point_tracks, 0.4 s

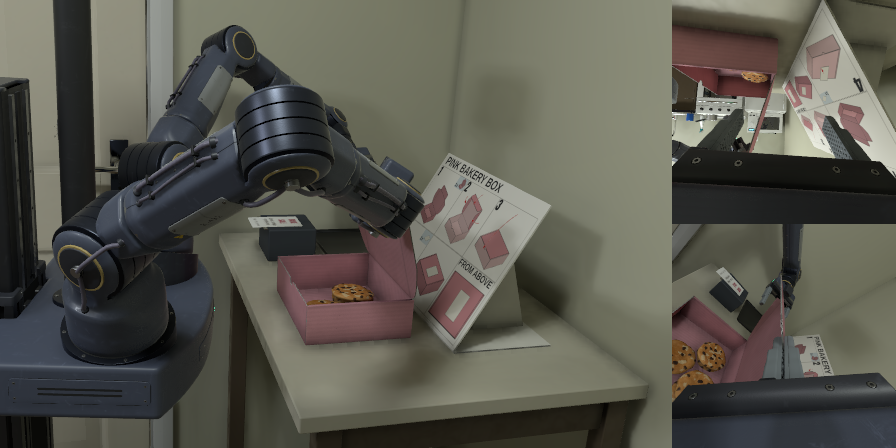R 64 -63 1288, -7 -18 98, 54 -83 -11, 1. L 51 -66 1642, 31 74 -60, 93 -10 36, 97. Base. Camera 587, 6 -95 -29
0: (382.4, 196.1, 1.170)
1: (369.5, 191.1, 1.289)
2: (376.2, 180.7, 1.286)
10: (341.4, 154.4, 1.715)
11: (383.4, 190.3, 1.663)
12: (333.7, 194.7, 1.622)
base: (0.000, 0.000, 0.000)

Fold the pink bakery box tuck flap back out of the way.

0: (373.1, 215.9, 1.176)
1: (366.1, 202.1, 1.293)
2: (367.6, 190.8, 1.288)
10: (341.3, 154.4, 1.715)
11: (383.3, 190.2, 1.663)
12: (333.6, 194.7, 1.622)
